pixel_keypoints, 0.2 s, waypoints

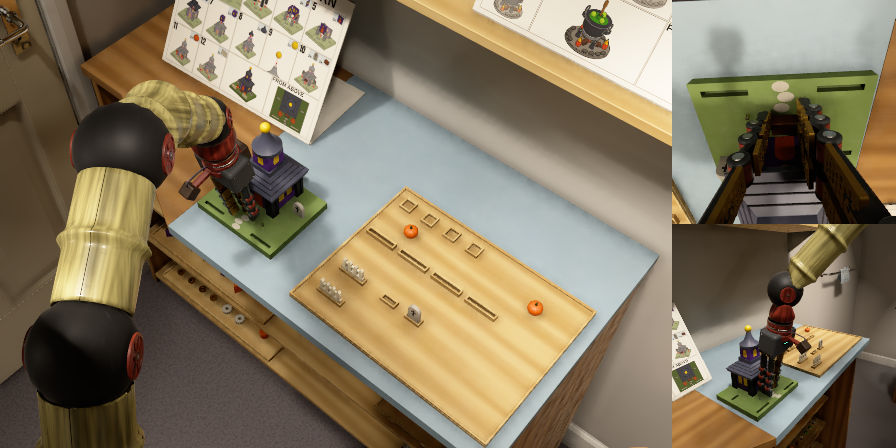R -171 -32 1608, 13 47 87, -76 -52 39, 27. Base. Camera 1305, 0 -61 -80

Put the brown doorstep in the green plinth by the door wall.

R393425501416483502400466501
